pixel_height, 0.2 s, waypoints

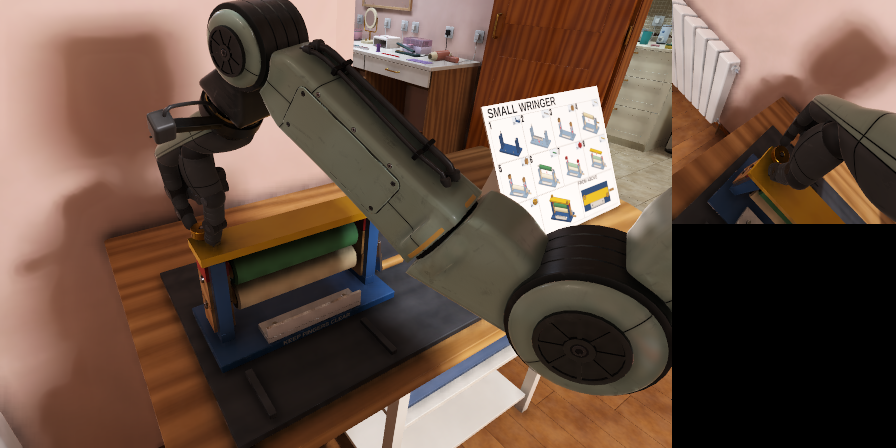R -171 280 464, 0 100 0, -74 0 68, 20, tips 21 28 149, 20 81 150, 8 54 86, -13 50 77. Base. Camera 474, 1 51 86, 100 -2 0

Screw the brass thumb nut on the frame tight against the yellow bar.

R199223193500500500501t499501500i499501500m500500502r500499503 B500500500
